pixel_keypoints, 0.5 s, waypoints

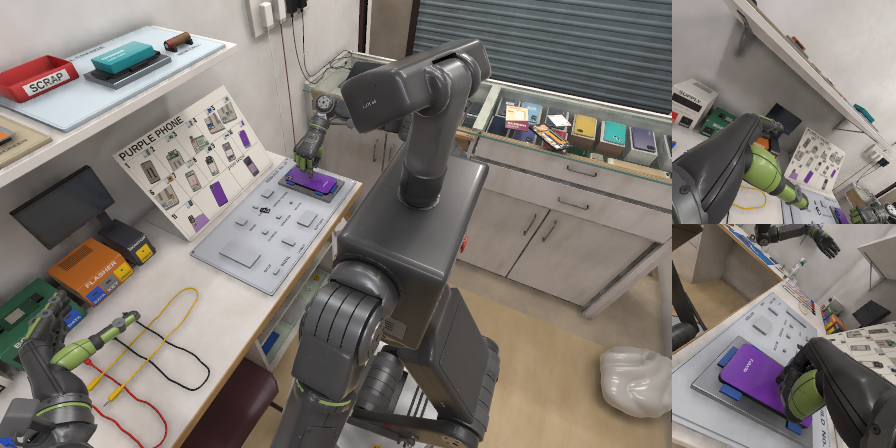R -84 -166 1127, -9 79 61, -46 52 -73, 0, tips 21 44 81, 17 48 125, 6 44 75, -10 40 66, -23 38 60. L -365 128 513, 19 -61 77, 97 22 -7, 96, tips 15 12 123, 21 -106 124, 4 -106 125, -13 -107 122, -28 -104 102. Base. Camera 773, -1 -66 -75

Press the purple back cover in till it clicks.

R478378520476428512473431511t500500500i500500500m500500500r500500500l500500500 L189741499295639499225612499t500500500 B500500500
